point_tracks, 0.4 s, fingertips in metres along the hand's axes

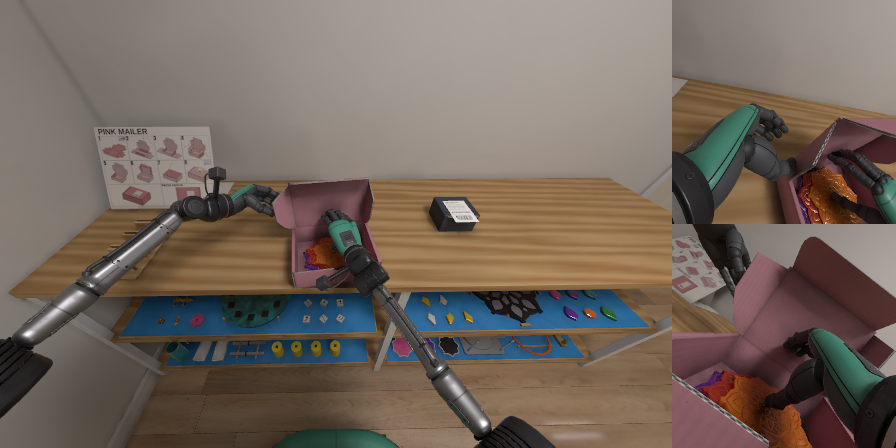R -19 30 668, -28 4 96, -26 -97 -4, 84, tips 14 0 125, 21 99 126, 4 99 125, -12 97 122, -27 99 105. L -165 -51 641, 81 32 49, 16 69 -71, 43, tips 13 -20 124, 21 -78 125, 4 -77 126, -13 -78 122, -28 -80 109. Base. Head 0 37. Camera 548, 0 -75 -67
0: (340.9, 233.4, 0.553)
1: (333.1, 249.7, 0.671)
2: (324.0, 216.3, 0.666)
3 thumb: (0.014, 0.000, 0.125)
4 index: (0.021, 0.099, 0.126)
5 middle: (0.004, 0.099, 0.125)
6 ring: (-0.012, 0.097, 0.122)
7 little: (-0.027, 0.099, 0.105)
10: (233.9, 188.7, 0.582)
11: (277.0, 212.3, 0.618)
12: (277.5, 198.5, 0.663)
13 thumb: (0.013, -0.020, 0.124)
14 index: (0.021, -0.078, 0.125)
15 middle: (0.004, -0.077, 0.126)
16 ring: (-0.013, -0.078, 0.122)
17 little: (-0.028, -0.080, 0.109)
base: (0.000, 0.000, 0.000)
head: (0.001, 0.649)

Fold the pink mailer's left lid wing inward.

0: (341.6, 236.4, 0.564)
1: (334.3, 254.2, 0.680)
2: (324.4, 217.3, 0.677)
3 thumb: (0.018, -0.023, 0.118)
5 middle: (0.004, 0.098, 0.125)
6 ring: (-0.012, 0.100, 0.121)
10: (252.5, 188.7, 0.593)
11: (293.1, 214.3, 0.615)
12: (294.9, 199.1, 0.666)
13 thumb: (0.017, -0.012, 0.125)
15 middle: (0.004, -0.078, 0.126)
head: (0.002, 0.649)
